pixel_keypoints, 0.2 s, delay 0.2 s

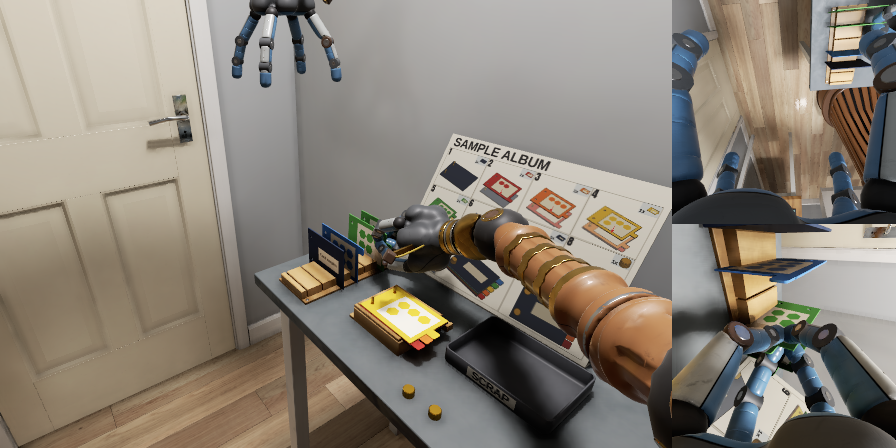R 100 33 860, -53 5 85, 39 -87 30, 2, tips 0 -11 178, 10 0 178, -1 11 178, -11 0 179. L -107 -320 875, 0 90 44, 97 10 -21, 195, tips 0 110 179, 110 0 179, 0 -110 179, -110 0 179. Base. Camera 496, 0 -89 -45

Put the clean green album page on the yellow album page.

R597495461552505466555495464t500522486i469500477m501469477r532499476 L446177500 B500500500
